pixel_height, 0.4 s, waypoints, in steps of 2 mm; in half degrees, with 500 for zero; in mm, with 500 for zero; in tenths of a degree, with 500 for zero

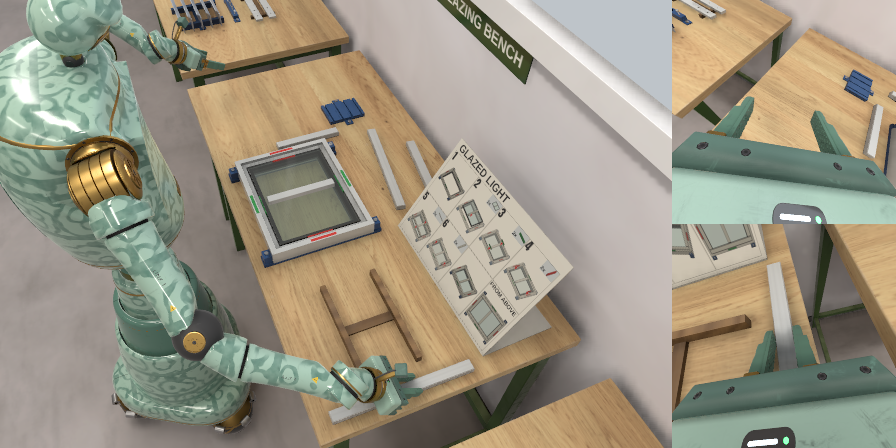R 163 1133 507, 72 64 28, 36 1 -93, 25. L -383 973 1486, 57 58 58, 71 2 -71, 80. Base. Camera 2017, 0 76 65, 100 0 0

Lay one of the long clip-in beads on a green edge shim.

R413378455499500500475 L211059522 B500500501
